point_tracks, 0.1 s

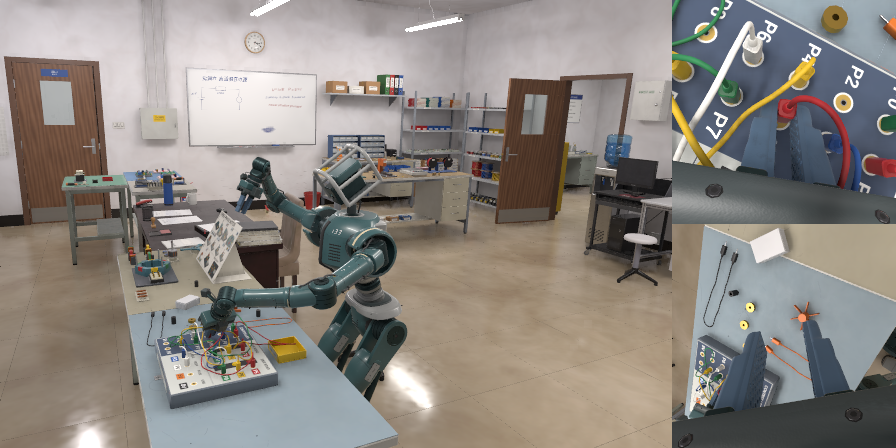R -403 -59 2125, -41 91 2, 48 20 86, 30. L -429 370 1707, -42 66 63, 76 -13 64, 12. Base. Camera 846, 2 -97 -23
0: (251.8, 183.3, 2.123)
1: (236.4, 207.8, 2.104)
2: (243.8, 210.4, 2.147)
10: (218.7, 312.4, 1.632)
11: (213.4, 330.4, 1.717)
12: (204.8, 332.9, 1.697)
base: (0.000, 0.000, 0.000)

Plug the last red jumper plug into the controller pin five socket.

0: (251.8, 183.3, 2.123)
1: (236.4, 207.8, 2.104)
2: (243.8, 210.4, 2.146)
10: (218.6, 313.8, 1.633)
11: (211.7, 332.2, 1.715)
12: (206.3, 333.7, 1.702)
